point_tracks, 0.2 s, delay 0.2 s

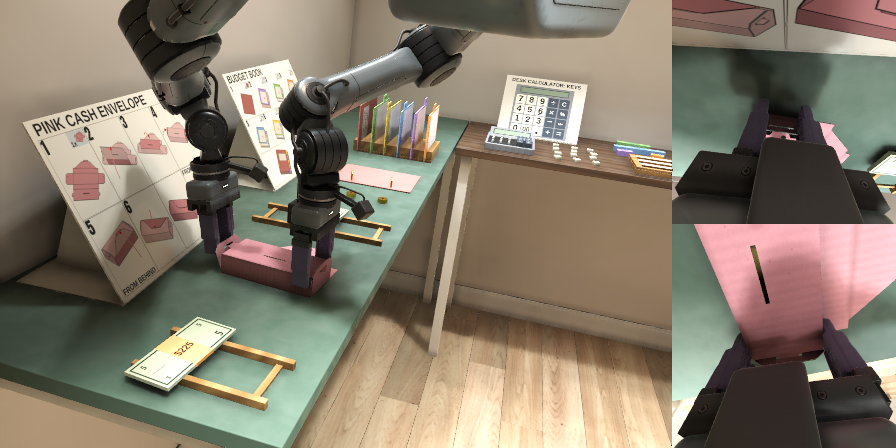R -41 76 1037, -8 93 37, 38 -31 87, 82. L -210 34 1097, 5 95 31, 38 -31 87, 36. Base. Camera 489, 9 -93 -37
0: (316.3, 201.7, 0.993)
1: (298.2, 279.3, 0.993)
2: (323.1, 257.0, 1.081)
10: (211.1, 177.2, 1.059)
11: (226.8, 236.8, 1.121)
12: (209.9, 247.1, 1.073)
base: (0.000, 0.000, 0.000)

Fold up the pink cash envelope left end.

0: (316.3, 201.7, 0.993)
1: (298.4, 278.9, 0.995)
2: (322.5, 257.2, 1.080)
10: (229.3, 178.9, 1.045)
11: (235.6, 237.4, 1.114)
12: (219.0, 247.9, 1.065)
